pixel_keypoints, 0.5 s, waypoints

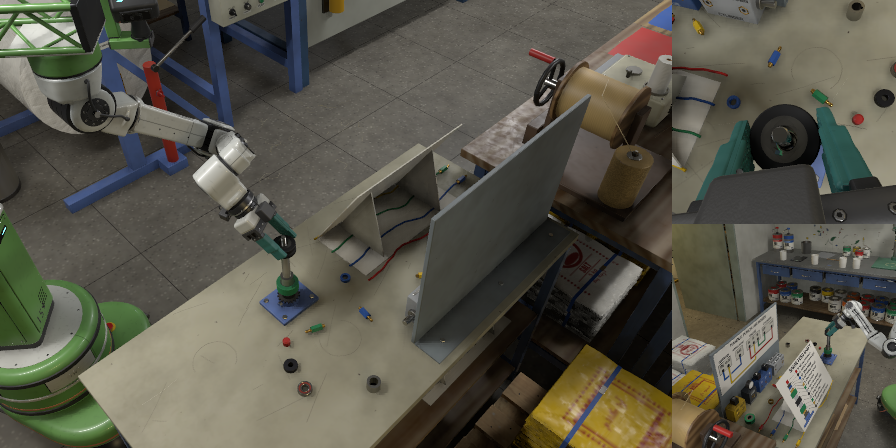R -120 47 1363, 64 66 39, -30 68 -67, 54. Base. Camera 1231, 0 -70 -72

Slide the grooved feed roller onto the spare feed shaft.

R413483507453520505443549510 B500500500
